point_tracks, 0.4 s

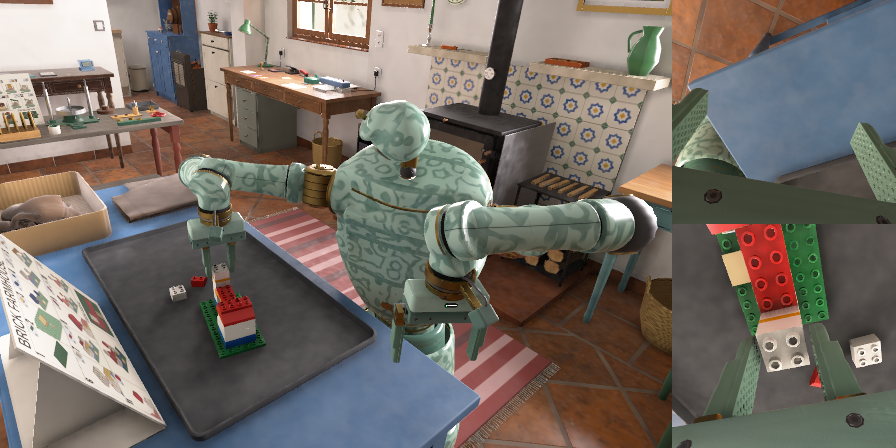R -257 98 983, -5 89 46, -89 17 -42, 39. L 152 196 682, -5 89 45, -99 -1 -10, 110. Base. Camera 664, 4 -89 -46
0: (215.0, 219.1, 0.928)
1: (232.2, 264.6, 0.996)
2: (205.6, 270.2, 0.971)
10: (446.3, 286.1, 0.628)
11: (392.0, 351.6, 0.676)
12: (474.3, 349.6, 0.689)
base: (0.000, 0.000, 0.000)

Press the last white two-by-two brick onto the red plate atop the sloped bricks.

0: (215.0, 216.8, 0.925)
1: (233.7, 262.2, 0.994)
2: (204.1, 268.5, 0.966)
10: (446.3, 286.1, 0.628)
11: (392.1, 351.5, 0.676)
12: (474.3, 349.6, 0.689)
